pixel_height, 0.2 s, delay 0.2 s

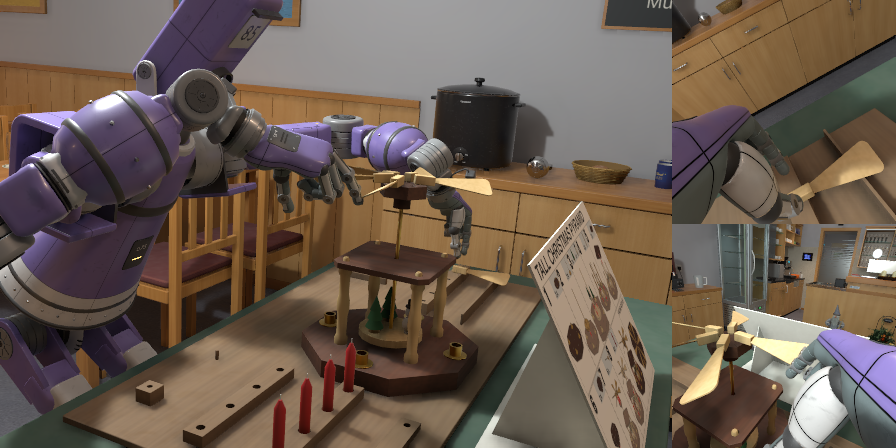R -6 208 935, 31 83 45, 94 -22 -25, 59, tips 15 -4 124, 15 97 125, 6 43 75, -10 41 66. L 290 403 1412, 13 98 -15, -50 -6 -86, 13, tips 15 -27 125, 15 -66 125, 7 -44 74, -10 -40 66. Base. Camera 485, 2 25 97, 100 -6 0

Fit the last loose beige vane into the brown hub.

R321200277500500500501t501500500m500500500r500500500 L460254073499494499499t500500500i500499500m500500500r500500499 B500500500
